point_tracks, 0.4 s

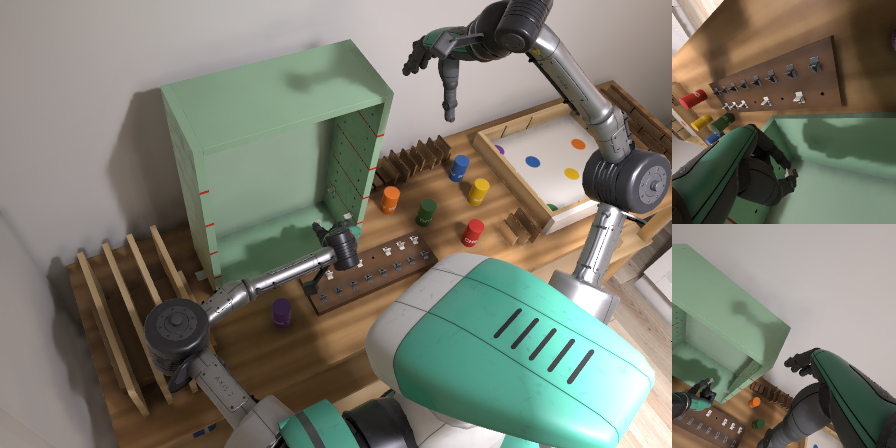R 150 -214 866, -10 57 81, -46 -75 47, 96, tips 15 -12 123, 21 106 124, 4 106 125, -13 107 122, -28 104 102. L -34 12 1213, -52 -45 72, -62 -38 -68, 2, tips 15 -34 124, 16 -58 126, 6 -44 68, -10 -41 61, -22 -40 55. Base. Camera 1126, 10 -57 -81
0: (448.7, 24.4, 0.768)
1: (448.8, 113.3, 0.839)
2: (409.4, 67.4, 0.893)
3: (0.015, -0.012, 0.123)
4: (0.021, 0.106, 0.124)
5: (0.004, 0.106, 0.125)
6: (-0.013, 0.107, 0.122)
7: (-0.028, 0.104, 0.102)
10: (348.8, 254.5, 1.126)
11: (316.7, 226.4, 1.205)
12: (323.0, 230.0, 1.220)
13: (0.015, -0.034, 0.124)
14: (0.016, -0.058, 0.126)
15: (0.006, -0.044, 0.068)
16: (-0.010, -0.041, 0.061)
17: (-0.022, -0.040, 0.055)
base: (0.000, 0.000, 0.000)

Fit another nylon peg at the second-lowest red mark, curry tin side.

0: (448.7, 24.5, 0.768)
1: (448.7, 113.4, 0.839)
2: (409.4, 67.4, 0.894)
10: (338.5, 258.5, 1.143)
11: (312.6, 219.4, 1.208)
12: (316.8, 223.3, 1.224)
13: (0.016, -0.039, 0.123)
14: (0.016, -0.053, 0.124)
17: (-0.021, -0.040, 0.055)
